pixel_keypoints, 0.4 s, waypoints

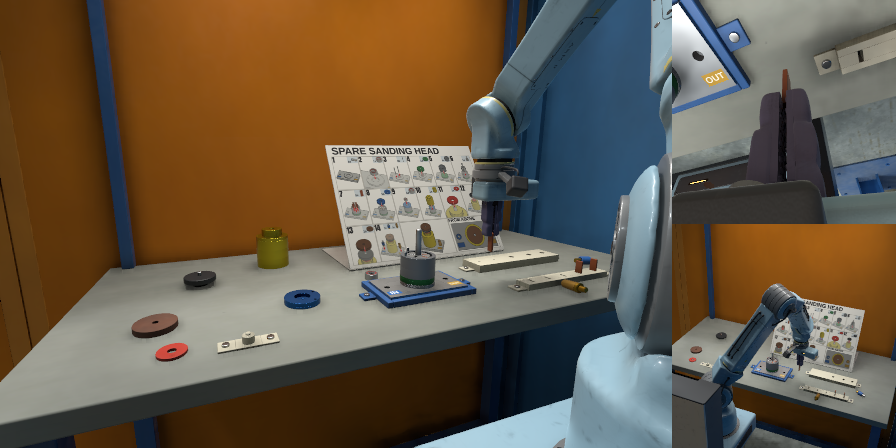R 279 9 617, 2 98 19, 99 -5 16, 2. Camera 229, -1 -98 -18

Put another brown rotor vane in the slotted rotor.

R597380482590482485599482481
